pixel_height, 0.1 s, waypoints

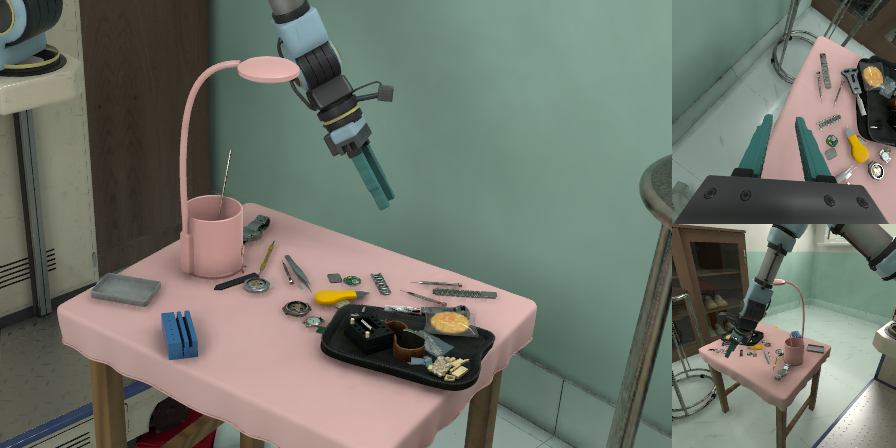R 109 732 1541, 50 84 -21, -24 -10 -96, 33. Camera 825, 2 45 89, 100 -4 0

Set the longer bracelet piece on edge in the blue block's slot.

R402215083501499500500
